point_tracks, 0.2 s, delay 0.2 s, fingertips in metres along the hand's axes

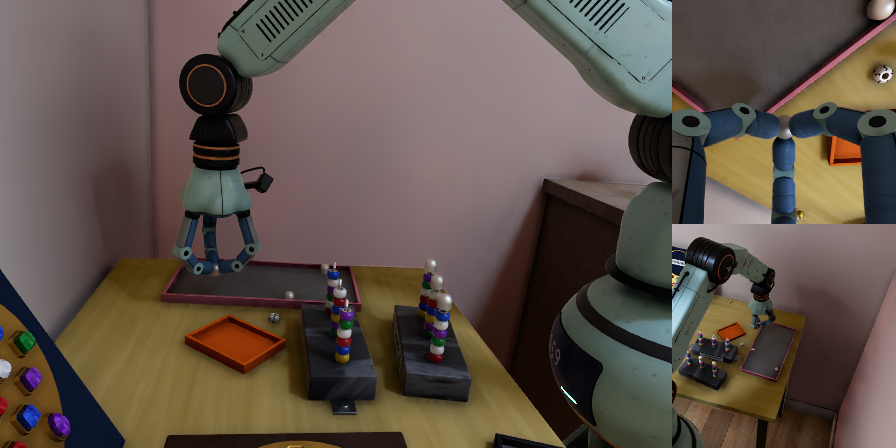R -170 65 690, -9 95 30, 39 31 -87, 9, tips 0 -12 132, 11 7 133, -11 6 133. Base. Camera 1150, 9 -95 -29
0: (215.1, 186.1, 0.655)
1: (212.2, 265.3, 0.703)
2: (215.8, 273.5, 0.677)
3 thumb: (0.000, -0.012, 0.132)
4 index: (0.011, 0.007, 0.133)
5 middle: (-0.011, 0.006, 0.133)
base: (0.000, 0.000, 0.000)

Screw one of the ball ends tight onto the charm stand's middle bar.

0: (243.2, 166.8, 0.620)
1: (237.2, 253.2, 0.663)
2: (244.5, 258.1, 0.648)
3 thumb: (0.000, -0.011, 0.131)
4 index: (0.008, 0.005, 0.131)
5 middle: (-0.009, 0.006, 0.131)
